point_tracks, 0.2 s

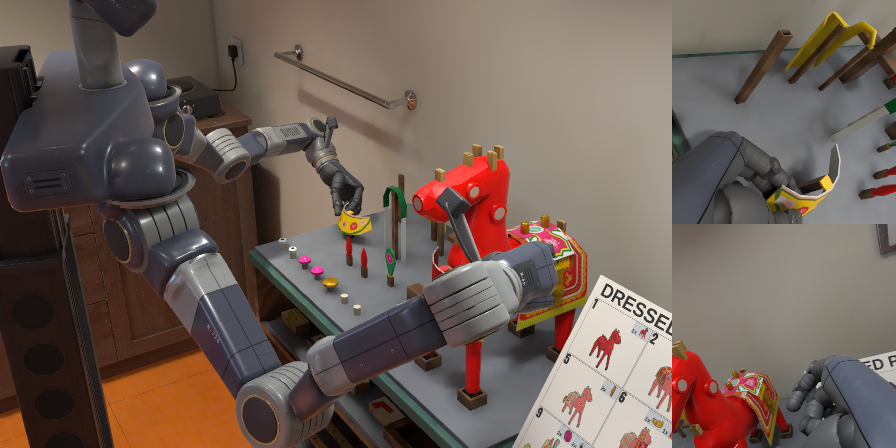R 203 53 1004, -14 9 99, 95 -26 15, 20, tips 17 23 106, 17 72 107, 6 44 74, -10 40 66, -21 39 60. L 13 -27 1827, -18 77 -61, -93 -34 -15, 0, tips 15 -40 125, 24 -55 126, 6 -55 126, -10 -40 66, -21 -39 60. Base. Camera 832, -4 -90 -44
0: (533.3, 261.2, 0.885)
1: (482.3, 269.7, 1.001)
2: (511.4, 261.2, 1.007)
3: (0.017, 0.023, 0.106)
4: (0.017, 0.072, 0.107)
5: (0.006, 0.044, 0.074)
6: (-0.010, 0.040, 0.066)
7: (-0.021, 0.039, 0.060)
10: (349.8, 172.7, 1.901)
11: (336.7, 209.6, 1.826)
12: (344.9, 212.6, 1.829)
13: (0.015, -0.040, 0.125)
14: (0.024, -0.055, 0.126)
15: (0.006, -0.055, 0.126)
16: (-0.010, -0.040, 0.066)
17: (-0.021, -0.039, 0.060)
base: (0.000, 0.000, 0.000)

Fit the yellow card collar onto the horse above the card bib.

0: (533.4, 261.3, 0.885)
1: (482.3, 269.8, 1.001)
2: (511.6, 261.2, 1.007)
4: (0.017, 0.072, 0.108)
5: (0.006, 0.044, 0.073)
13: (0.016, -0.044, 0.123)
14: (0.024, -0.053, 0.125)
15: (0.006, -0.053, 0.125)
16: (-0.010, -0.040, 0.065)
17: (-0.021, -0.039, 0.059)
